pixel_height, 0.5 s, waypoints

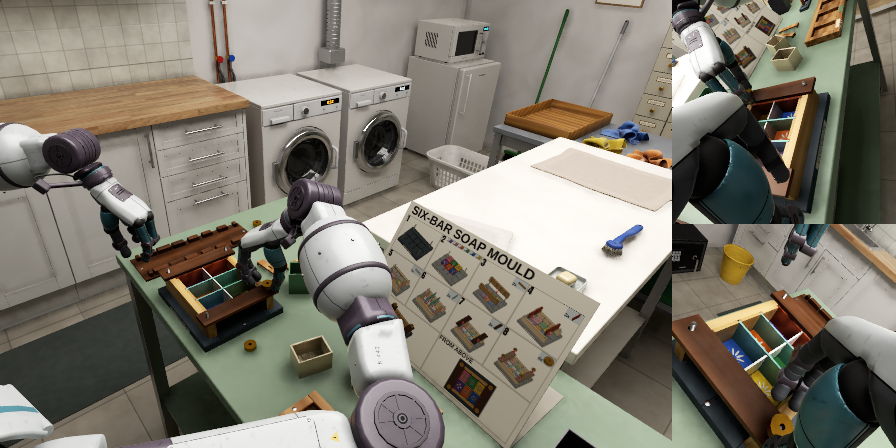R -137 636 799, 0 100 0, -90 0 44, 35, tips 20 27 154, 34 83 154, 9 83 154. L -427 594 830, 0 100 0, -97 0 24, 15, tips 22 -33 153, 23 -82 155, 9 -54 93. Base. Camera 728, 2 52 86, 100 -4 0

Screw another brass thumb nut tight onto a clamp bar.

R250277093501500500490t502511498i500500500m500500500 L135251134500500500501t500500500i500500500m500500500 B500500500
